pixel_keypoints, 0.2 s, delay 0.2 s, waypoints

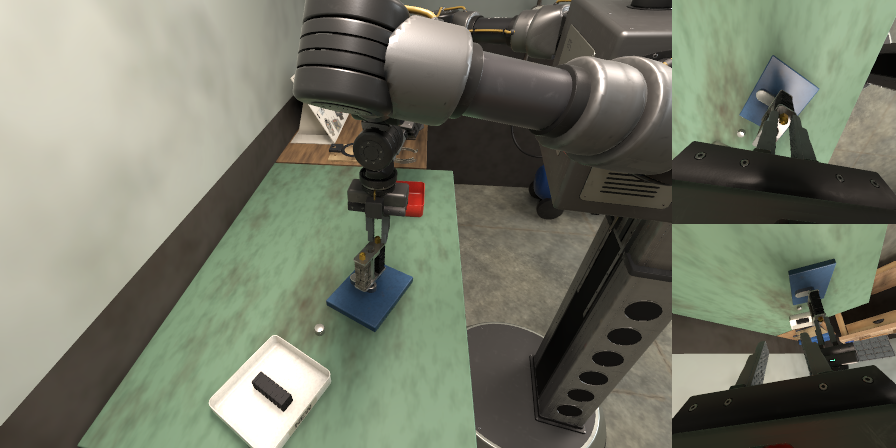R 107 -163 850, -41 91 -7, 80 33 -50, 45. L 88 24 741, 7 79 62, 96 12 -26, 17. Camera 640, -7 -78 -62

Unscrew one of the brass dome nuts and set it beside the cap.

R563332499532393500555402500 L541445503544525491536510515
